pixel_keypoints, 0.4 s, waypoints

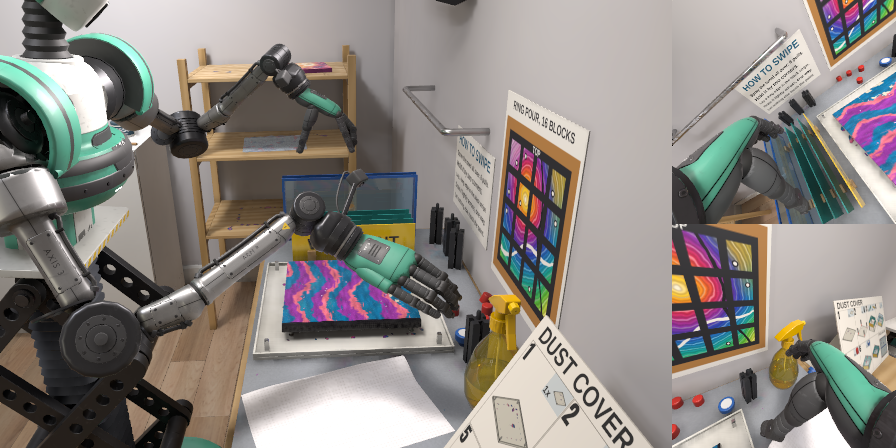R 137 108 880, 55 65 53, 65 7 -76, 96, tips 15 -11 121, 21 108 121, 4 113 120, -13 116 117, -28 113 96. L -23 -175 1281, 2 92 39, -100 3 -4, 96, tips 15 12 123, 21 -106 124, 4 -106 125, -13 -107 122, -28 -104 102. Base. Camera 613, -2 -92 -39

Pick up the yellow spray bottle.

R538584482578622476615665449t500490496i500507497m500503500r500500500l500500500 L488306500
